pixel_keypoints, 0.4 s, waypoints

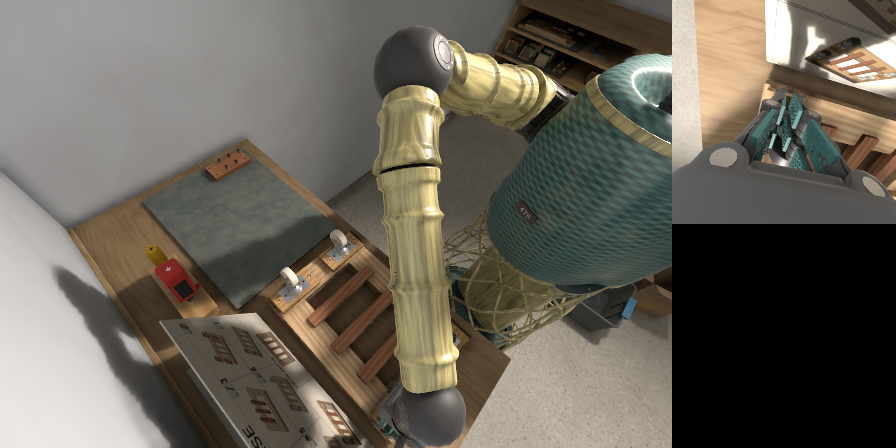R 108 384 612, -10 58 81, -69 -62 36, 8. Base. Camera 1652, 8 -57 -81

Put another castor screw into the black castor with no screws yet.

R570783511557798511549785507 B500500500
